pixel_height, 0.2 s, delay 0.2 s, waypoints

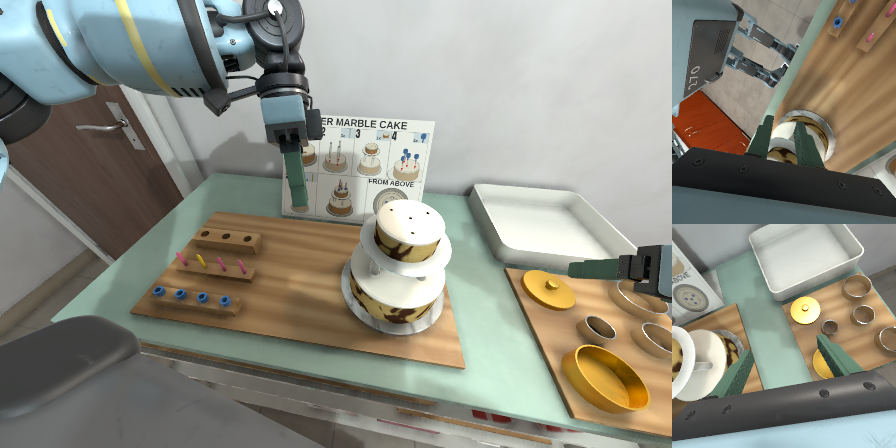R 366 246 157, 19 80 57, 94 2 -34, 88. L -54 198 274, 12 88 -46, -10 47 87, 30. Base. Head 20 43. Camera 472, 0 68 73, 100 0 0

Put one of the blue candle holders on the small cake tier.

R628283226500500499500 L280206260510534501500 B500500500 E500500
